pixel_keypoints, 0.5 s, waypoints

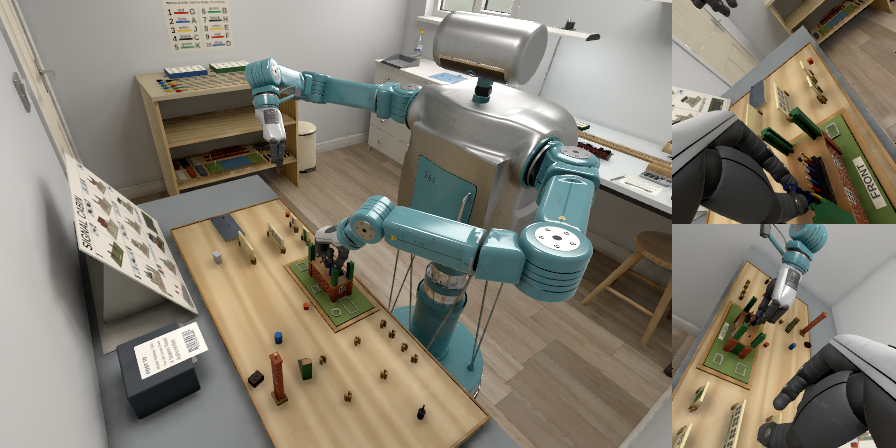R -150 -155 958, -4 81 59, 23 58 -78, 7, tips 16 31 125, 16 63 125, 6 44 74. L -12 94 844, -6 79 60, 74 44 -50, 0, tips 16 -36 125, 16 -57 126, 6 -44 67. Base. Camera 680, 4 -81 -59

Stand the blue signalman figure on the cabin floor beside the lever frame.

R439342500441407497442412503t500500500i500500500m500500500 L497498500498564498490556502t500504500i500496500m500500500
